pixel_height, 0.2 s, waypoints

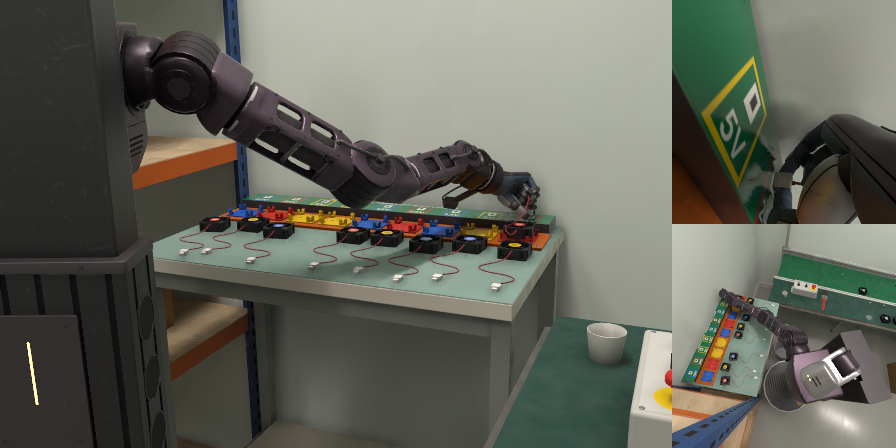R 373 352 1362, 65 72 -24, 49 -16 86, 1, tips 12 29 90, 15 49 92, 5 38 53, -8 36 47, -19 35 42. Base. Camera 379, -1 25 97, 100 3 0

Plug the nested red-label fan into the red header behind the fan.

R533217023498500501499t507524483i506476480m500500500r500499500l500500500 B500500500
